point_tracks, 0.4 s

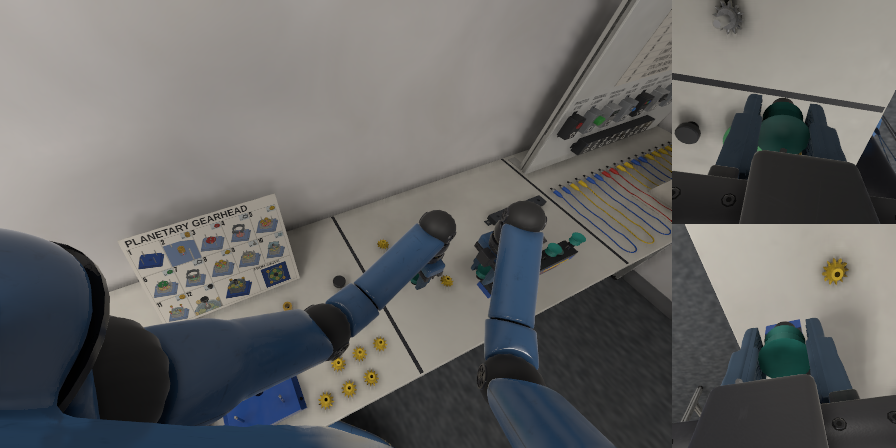R 386 128 799, 0 62 78, -37 -73 58, 36. L 217 146 823, 1 62 78, 40 72 -57, 36. Base. Camera 908, 1 -62 -78
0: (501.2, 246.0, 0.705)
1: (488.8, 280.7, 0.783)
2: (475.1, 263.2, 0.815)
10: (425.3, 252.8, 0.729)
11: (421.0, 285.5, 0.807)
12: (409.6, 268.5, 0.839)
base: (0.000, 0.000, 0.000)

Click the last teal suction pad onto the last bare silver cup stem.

0: (503.9, 246.4, 0.708)
1: (489.5, 279.2, 0.789)
2: (478.5, 265.2, 0.815)
10: (428.5, 252.9, 0.731)
11: (422.1, 283.8, 0.813)
12: (412.9, 270.3, 0.838)
base: (0.049, -0.080, -0.002)
